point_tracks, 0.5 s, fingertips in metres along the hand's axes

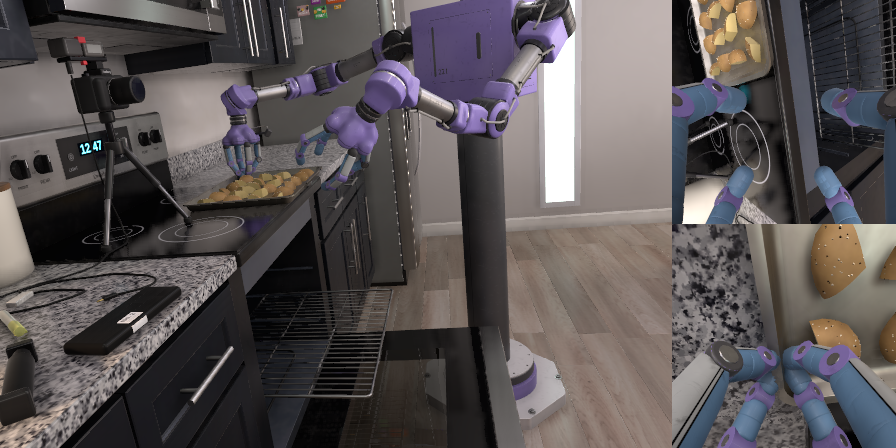R -328 -179 1857, 9 97 23, -87 19 -45, 4, tips 0 -13 178, 11 -1 178, 3 10 178, -10 -1 178. L -31 -142 1261, -54 59 60, 82 24 51, 100, tips 0 59 179, 60 0 179, 0 -60 179, -60 0 179. Camera 712, -12 -95 -27
0: (240.3, 140.6, 1.830)
1: (247.9, 173.3, 1.863)
2: (241.7, 174.2, 1.852)
3 thumb: (0.000, -0.013, 0.178)
4 index: (0.011, -0.001, 0.178)
5 middle: (0.003, 0.010, 0.178)
6 ring: (-0.010, -0.001, 0.178)
10: (349.6, 131.7, 1.190)
11: (342.1, 172.6, 1.292)
12: (301.7, 158.2, 1.231)
13 thumb: (0.000, 0.059, 0.179)
14 index: (0.060, 0.000, 0.179)
15 middle: (0.000, -0.060, 0.179)
16 ring: (-0.060, 0.000, 0.179)

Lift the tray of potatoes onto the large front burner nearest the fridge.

0: (239.7, 140.9, 1.833)
1: (246.8, 173.5, 1.867)
2: (241.6, 174.4, 1.858)
3 thumb: (0.002, 0.000, 0.170)
4 index: (-0.009, -0.006, 0.165)
5 middle: (0.001, -0.009, 0.165)
6 ring: (0.007, 0.007, 0.166)
10: (349.7, 131.7, 1.190)
11: (342.2, 172.5, 1.292)
12: (301.7, 158.2, 1.231)
